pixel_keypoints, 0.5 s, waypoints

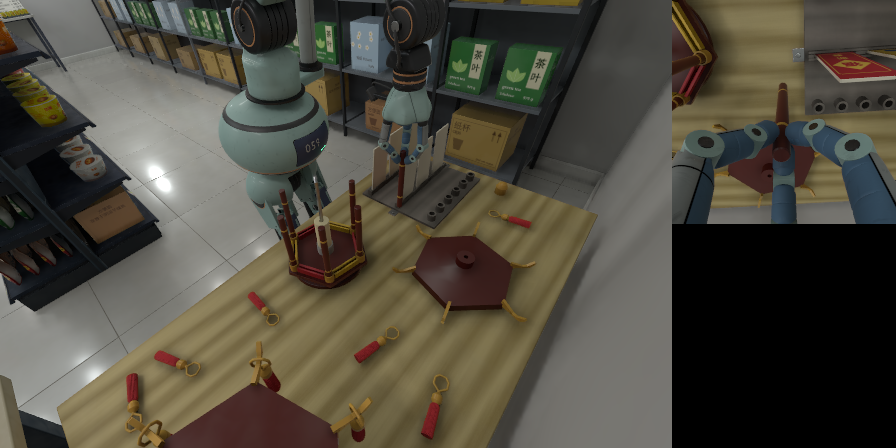R 147 -148 660, 9 71 70, 97 -22 11, 7, tips 0 -13 146, 9 5 146, -10 6 146. Base. Camera 562, -8 -72 -69

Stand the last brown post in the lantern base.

R505324480504407482513405481t500513493i483491489m515489489 B500500500
